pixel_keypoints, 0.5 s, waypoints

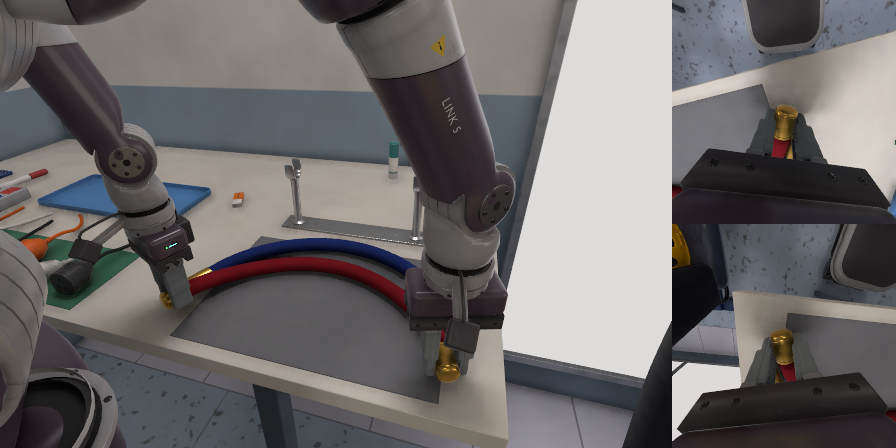R 130 162 452, 6 86 51, -100 4 5, 27. L -245 106 576, 5 86 51, -73 -31 60, 26. Camera 405, -4 -86 -50

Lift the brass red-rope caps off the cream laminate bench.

R631474440636601466619607459 L299412471333515473334525494
